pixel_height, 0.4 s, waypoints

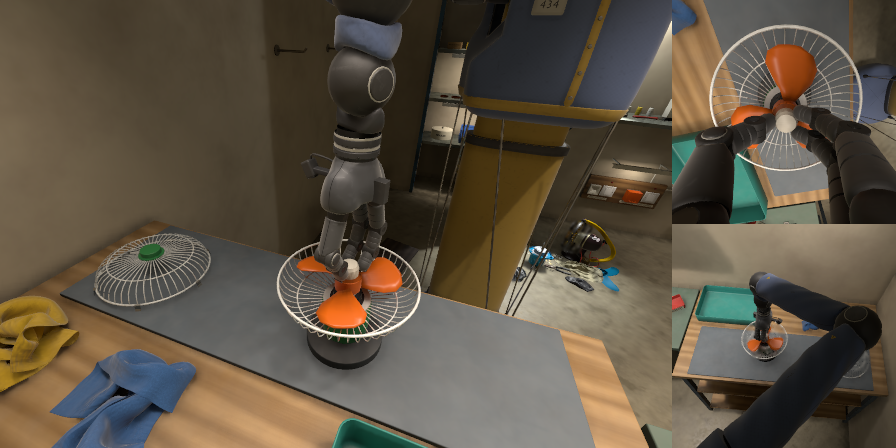R 32 305 391, 1 100 1, 59 -1 81, 20, tips 0 -22 176, 15 21 178, -15 21 178. Base. Camera 490, 2 51 86, 100 -4 0

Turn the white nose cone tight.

R347261185501589501485t500517493i500488496m500488496
